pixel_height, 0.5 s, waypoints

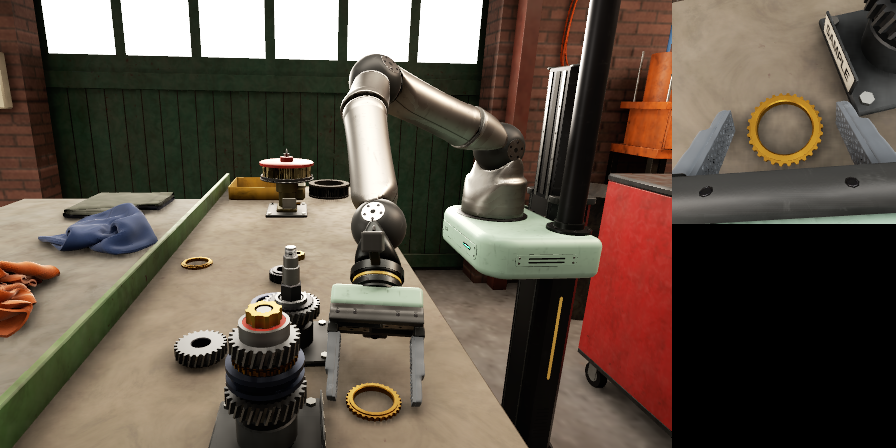R 48 312 432, -7 64 -77, -100 0 9, 82. Base. Camera 328, 0 27 96, 100 -2 0

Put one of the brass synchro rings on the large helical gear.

R373390016500500500469 B500500500
